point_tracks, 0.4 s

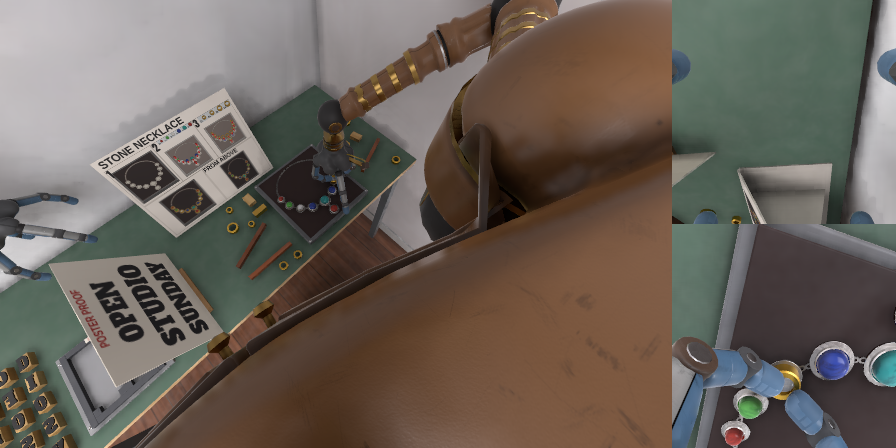R -8 -166 909, 0 40 92, -96 27 -11, 9, tips 0 -14 163, 146 0 158, 0 15 163, -145 0 158. L -761 36 682, 15 26 95, -99 -4 16, 190, tips 0 105 179, 105 0 179, 0 -105 179, -105 0 179. Base. Camera 809, 0 -40 -92
0: (332.6, 156.2, 0.799)
1: (336.8, 176.5, 0.911)
2: (329.0, 178.4, 0.908)
3: (0.000, -0.014, 0.163)
4: (0.146, 0.000, 0.158)
5: (0.000, 0.015, 0.163)
6: (-0.145, 0.000, 0.158)
10: (-7.7, 225.0, 0.567)
11: (25.9, 234.3, 0.699)
12: (88.2, 237.9, 0.665)
13: (0.000, 0.105, 0.179)
14: (0.105, 0.000, 0.179)
15: (0.000, -0.105, 0.179)
16: (-0.105, 0.000, 0.179)
base: (0.000, 0.000, 0.000)

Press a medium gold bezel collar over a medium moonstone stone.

0: (332.4, 156.7, 0.803)
1: (335.4, 177.2, 0.914)
2: (330.1, 178.5, 0.912)
3: (0.000, -0.008, 0.160)
4: (0.143, 0.000, 0.160)
5: (0.000, 0.006, 0.158)
6: (-0.144, 0.000, 0.160)
10: (-7.7, 225.0, 0.567)
11: (25.9, 234.4, 0.699)
12: (88.1, 238.0, 0.665)
